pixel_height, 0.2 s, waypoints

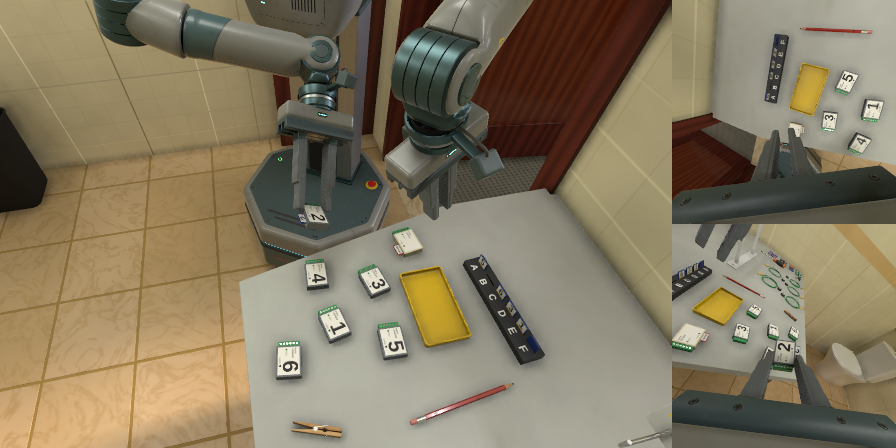R -35 537 472, -3 53 -85, -88 -42 -23, 39. L 159 473 416, 23 96 17, -76 29 -58, 16. Camera 654, 1 78 62, 100 -1 0

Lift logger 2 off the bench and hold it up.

R324180133494484516487 L401170204518485496500
